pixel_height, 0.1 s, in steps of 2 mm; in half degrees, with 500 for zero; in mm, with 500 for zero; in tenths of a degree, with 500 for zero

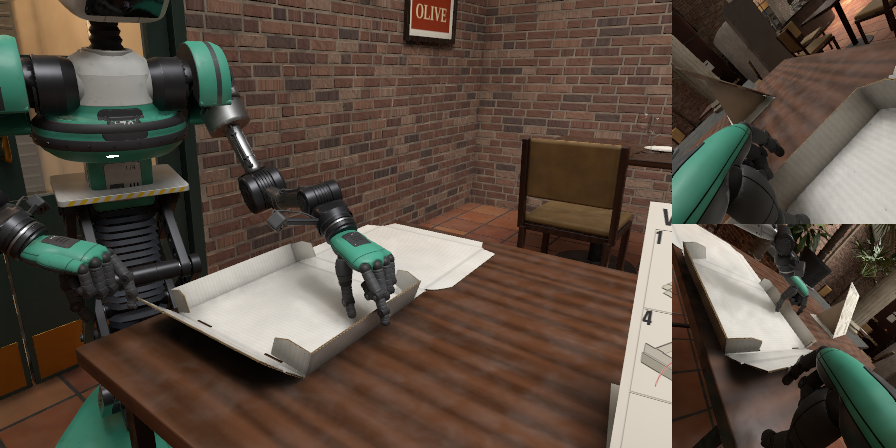R -347 339 656, 27 96 0, 96 -27 2, 35, tips 15 11 124, 15 83 125, 5 40 64, -10 38 59, -21 38 54. L 49 367 684, 17 96 -24, -55 29 78, 50, tips 15 -2 124, 15 -90 126, 6 -44 74, -10 -40 66, -21 -39 59. Base. Camera 1182, 0 30 95, 100 0 0

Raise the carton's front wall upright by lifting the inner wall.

R113314413500501497499t500500500i500500500m500501500r500500500l500500500 L366324398500502500501t500500500i500500500m500500500r500500500l500500500 B500500500
